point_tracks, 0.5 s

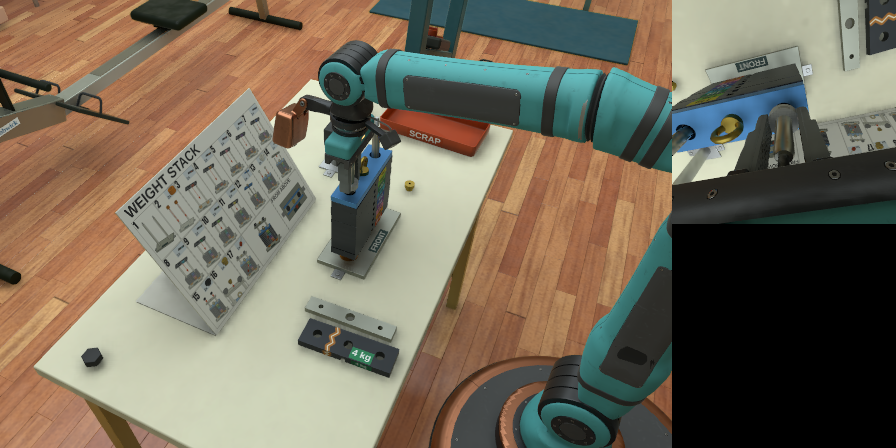R 26 -82 1068, 1 71 71, -44 64 -63, 28. Base. Camera 914, 0 -71 -71
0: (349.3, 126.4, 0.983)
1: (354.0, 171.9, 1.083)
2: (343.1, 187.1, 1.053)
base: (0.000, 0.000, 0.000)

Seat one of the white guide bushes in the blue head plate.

0: (349.2, 130.7, 0.989)
1: (355.3, 173.6, 1.093)
2: (341.6, 192.9, 1.054)
